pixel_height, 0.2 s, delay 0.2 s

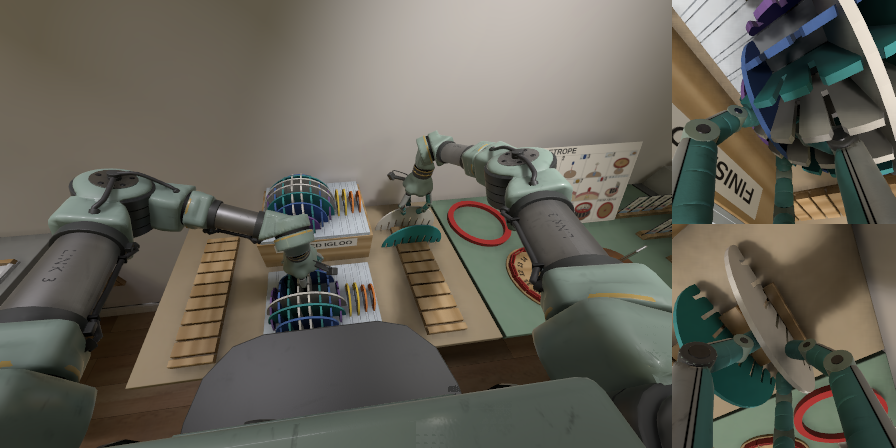R 267 573 574, 1 100 0, 80 -1 60, 31, tips 0 -31 147, 8 5 147, -27 15 147. L -92 591 318, -1 99 14, 11 14 -98, 31, tips 0 10 147, 26 -16 147, -26 -15 146. Base. Camera 684, 0 76 66, 100 0 0

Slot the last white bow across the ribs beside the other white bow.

R409207111500500500497i496497498m500500500 L304273093500500500501t500500499i500500500m500500500 B500500500
